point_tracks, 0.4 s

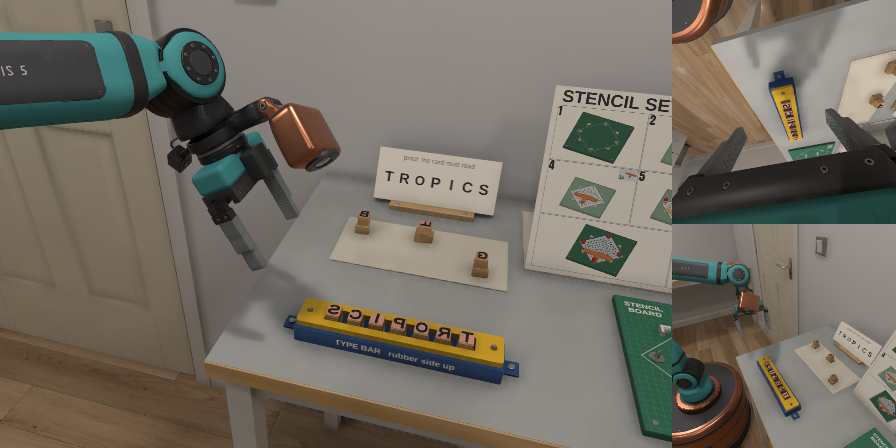R -81 12 693, 44 82 37, 27 -52 81, 110. Camera 542, 2 -84 -54
0: (224.4, 152.1, 0.648)
1: (252.7, 261.3, 0.640)
2: (289.9, 207.4, 0.746)

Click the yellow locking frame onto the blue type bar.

done
